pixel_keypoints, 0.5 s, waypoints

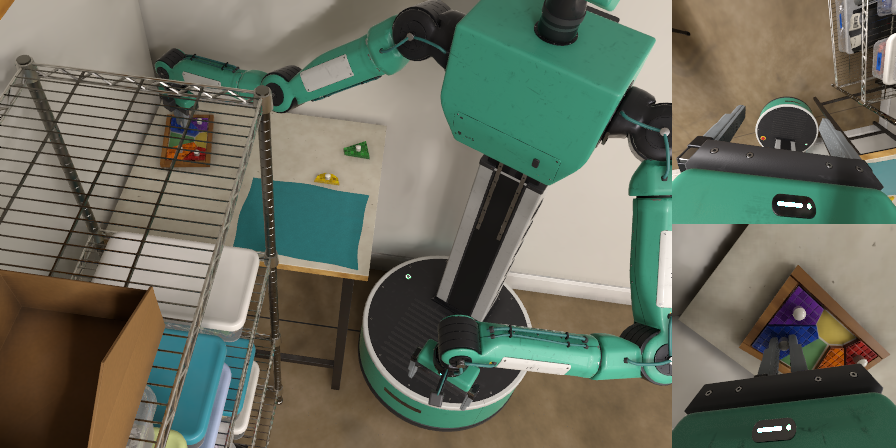R -451 -301 1932, -5 61 79, 78 52 -35, 15. L 208 331 1330, -5 60 80, -82 -48 31, 110. Base. Camera 1416, 5 -60 -80

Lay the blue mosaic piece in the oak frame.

R341301501341341502353354499 L612705500573716500629768500 B500500501
